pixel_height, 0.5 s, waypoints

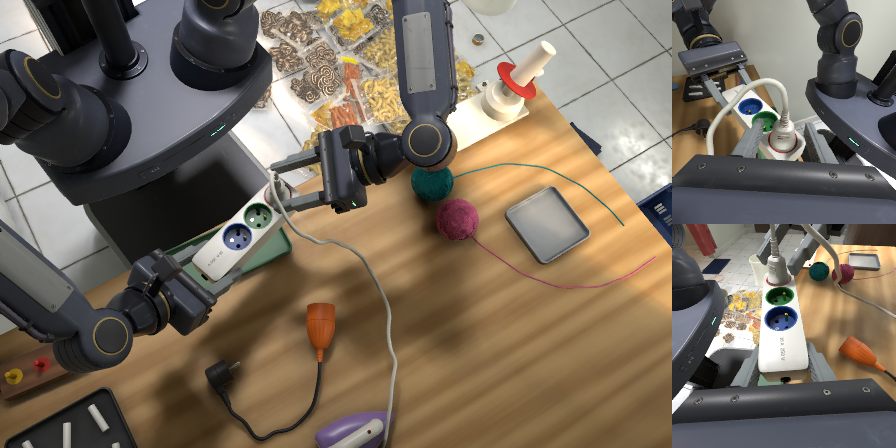R -108 814 255, 53 58 62, 76 -1 -64, 54. L -18 762 357, -89 45 -11, -10 3 99, 54. Camera 960, 7 93 37, 100 -8 0

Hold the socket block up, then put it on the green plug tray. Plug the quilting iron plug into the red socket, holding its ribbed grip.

R209260134501509500490 L341163253500481500500
